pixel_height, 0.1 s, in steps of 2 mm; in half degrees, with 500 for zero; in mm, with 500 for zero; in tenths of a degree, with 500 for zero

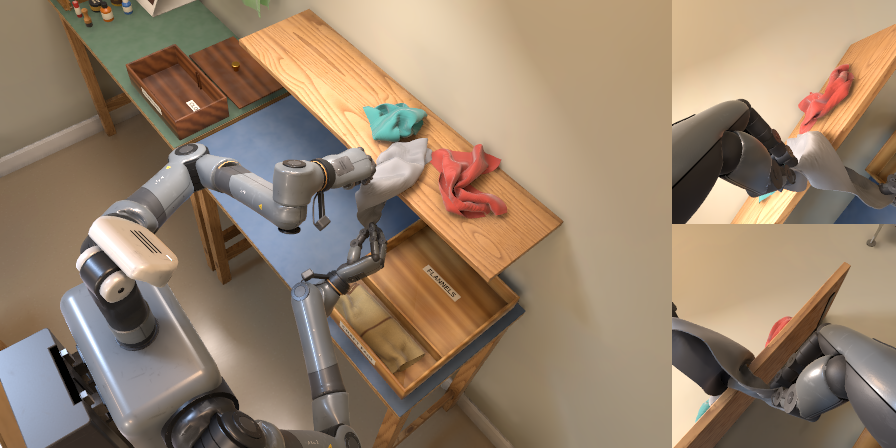R 142 1133 772, 21 -25 95, 90 -32 -28, 0, tips 16 39 123, 24 48 124, 6 49 125, -13 47 121. L 104 966 786, 24 85 46, -83 42 -36, 0, tips 13 -37 124, 24 -50 125, 6 -51 125, -13 -47 121. Base. Camera 2259, 4 82 57, 100 -5 0

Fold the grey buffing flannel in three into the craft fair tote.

R373231564490492487500t506532484i498481490m500489493r500500500 L361180645500500498500t507472488i498517493m500508496r500499500 B500500500
